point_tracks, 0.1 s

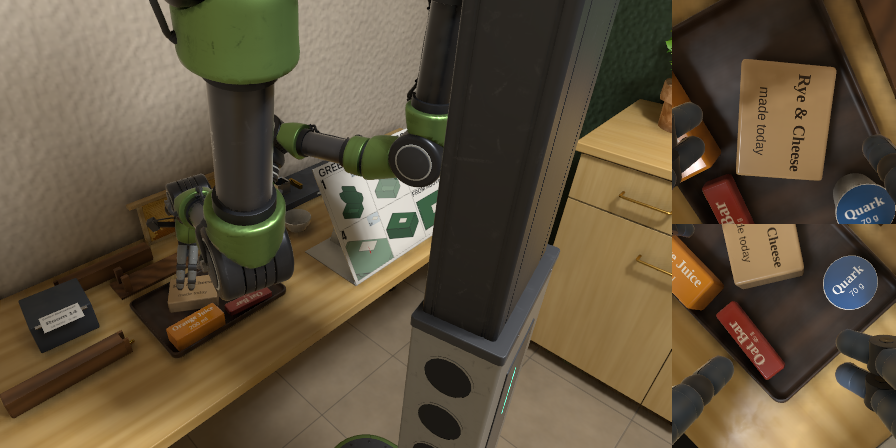R -199 29 1094, -31 83 47, -8 -52 85, 64, tips 0 -41 146, 12 40 146, -12 40 147. L -334 96 1091, -20 83 52, -20 -55 81, 100, tips 0 59 146, 12 -58 147, -12 -58 147. Base. Camera 794, 0 -83 -56
0: (259.2, 190.1, 1.037)
1: (245.4, 246.1, 1.058)
2: (248.1, 226.1, 1.129)
3: (0.000, -0.041, 0.146)
4: (0.012, 0.040, 0.146)
5: (-0.012, 0.040, 0.147)
10: (188.7, 221.0, 1.029)
11: (187.6, 249.6, 1.139)
12: (185.0, 282.9, 1.042)
13: (0.000, 0.059, 0.146)
14: (0.012, -0.058, 0.147)
15: (-0.012, -0.058, 0.147)
base: (0.000, 0.000, 0.000)

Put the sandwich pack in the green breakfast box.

0: (259.4, 189.9, 1.037)
1: (245.6, 246.0, 1.058)
2: (248.3, 225.9, 1.129)
10: (191.4, 230.5, 1.043)
11: (190.0, 257.8, 1.154)
12: (187.7, 291.5, 1.056)
13: (0.000, 0.060, 0.146)
